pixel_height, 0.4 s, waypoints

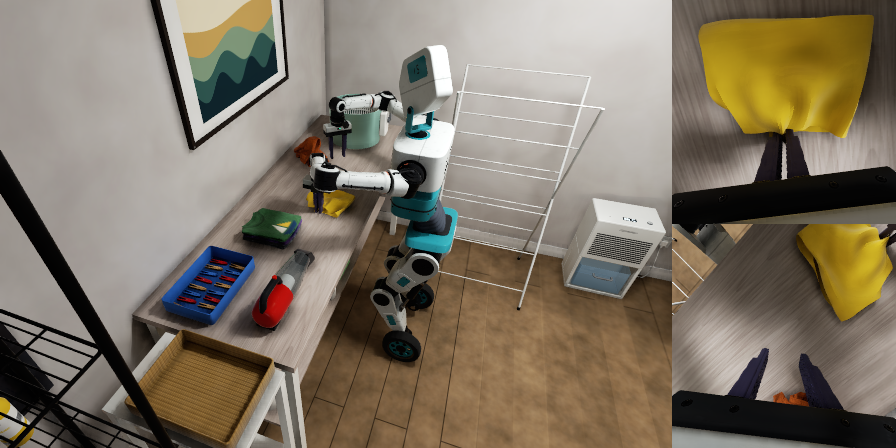R 4 979 1782, 1 100 0, -95 1 -32, 52. L -84 1098 1480, -1 100 -1, 93 1 -36, 7. Base. Camera 1111, 0 62 78, 100 0 0

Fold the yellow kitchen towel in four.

R337154132 L318210017499488499501 B500500500
